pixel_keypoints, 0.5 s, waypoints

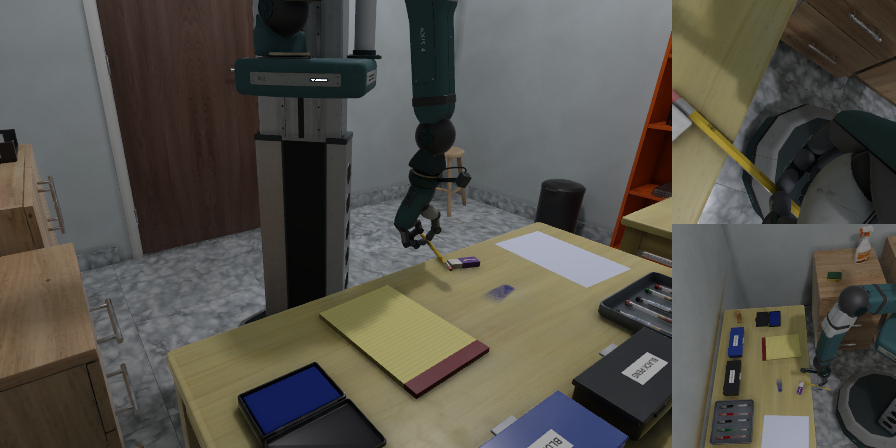R 197 40 920, 48 69 55, -84 53 7, 0, tips 18 37 106, 19 54 108, 7 44 67. Camera 399, 1 -92 -39

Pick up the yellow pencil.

R582464503604520505596527505t500502499i500497498m500500500
